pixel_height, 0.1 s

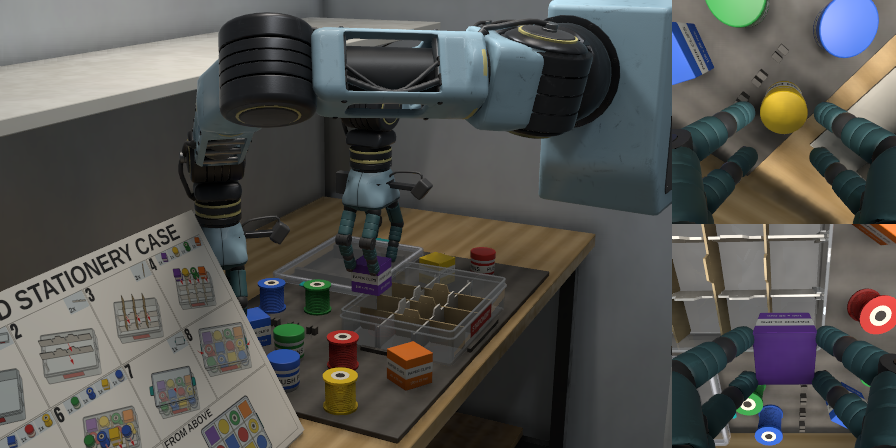R 47 446 1264, 1 100 1, -48 1 -88, 39, tips 19 -27 131, 19 29 131, -19 28 131, -19 -27 131. L -154 484 1140, 0 100 0, 21 0 -98, 39, tips 19 28 131, 19 -27 131, -19 -28 131, -19 27 131. Base. Camera 580, 0 30 95, 100 1 0

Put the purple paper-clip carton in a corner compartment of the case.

R367266124499499501485t500506499i500491498m500491498r500509498 L223316096500500500501t500500500i500501500m500500500r500500500 B500500500
